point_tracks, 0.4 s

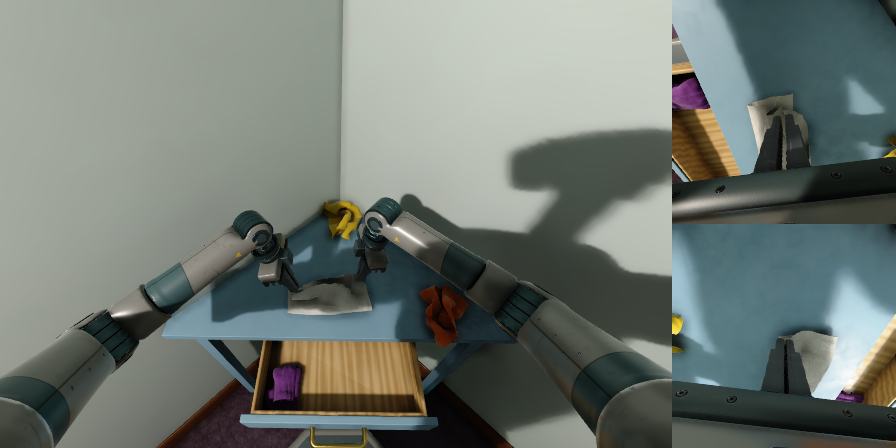R 74 155 852, -14 67 73, 16 75 -65, 2. L -123 178 829, 24 64 73, -1 -75 66, 6. Base. Head 0 49. Camera 1597, 0 -66 -75
0: (369.1, 251.1, 0.764)
1: (359.3, 272.0, 0.859)
2: (360.9, 278.3, 0.845)
10: (276.2, 262.3, 0.741)
11: (292.7, 280.7, 0.837)
12: (291.9, 288.8, 0.820)
base: (0.000, 0.000, 0.000)
head: (0.000, 0.848)

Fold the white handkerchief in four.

0: (374.4, 253.0, 0.774)
1: (359.0, 273.5, 0.865)
2: (360.7, 280.3, 0.850)
10: (283.5, 262.1, 0.741)
11: (293.3, 277.6, 0.847)
12: (291.8, 293.1, 0.814)
